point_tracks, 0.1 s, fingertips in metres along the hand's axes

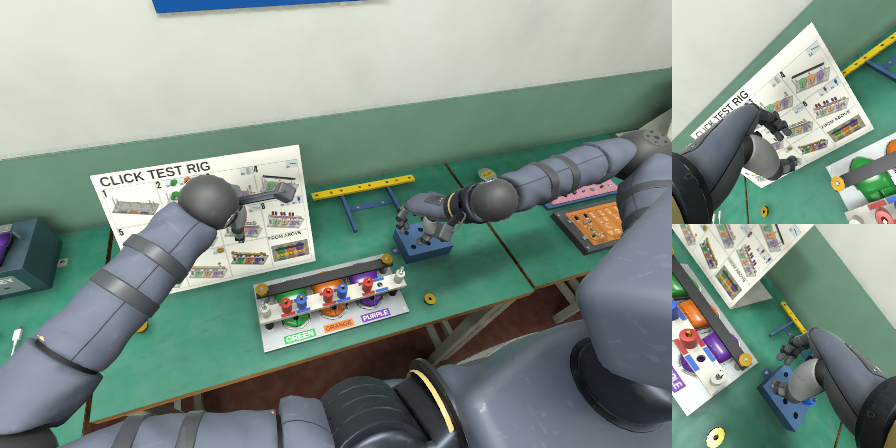R 173 22 741, -6 61 79, -66 -62 43, 30, tips 15 24 124, 23 69 126, 7 69 125, -10 40 64, -21 39 58. L -189 7 639, -5 60 80, 29 77 -57, 32, tips 15 -23 124, 24 -70 125, 6 -70 126, -10 -40 66, -22 -39 59. Base. Camera 742, 5 -61 -79
0: (426.3, 197.0, 0.646)
1: (419.8, 239.7, 0.730)
2: (403.1, 225.7, 0.751)
3 thumb: (0.015, 0.024, 0.124)
4 index: (0.023, 0.069, 0.126)
5 middle: (0.007, 0.069, 0.125)
6 ring: (-0.010, 0.040, 0.064)
7 little: (-0.021, 0.039, 0.058)
10: (225.0, 183.6, 0.543)
11: (239.9, 237.1, 0.624)
12: (236.7, 216.3, 0.653)
13 thumb: (0.015, -0.023, 0.124)
14 index: (0.024, -0.070, 0.125)
15 middle: (0.006, -0.070, 0.126)
16 ring: (-0.010, -0.040, 0.066)
17 little: (-0.022, -0.039, 0.059)
base: (0.000, 0.000, 0.000)

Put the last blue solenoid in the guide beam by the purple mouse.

0: (440.0, 187.8, 0.687)
1: (432.2, 229.5, 0.770)
2: (417.4, 215.5, 0.794)
3 thumb: (0.015, 0.025, 0.124)
6 ring: (-0.010, 0.040, 0.065)
7 little: (-0.021, 0.039, 0.059)
10: (224.6, 183.4, 0.543)
11: (239.6, 237.0, 0.623)
12: (236.3, 216.1, 0.653)
14 index: (0.024, -0.071, 0.125)
15 middle: (0.006, -0.070, 0.125)
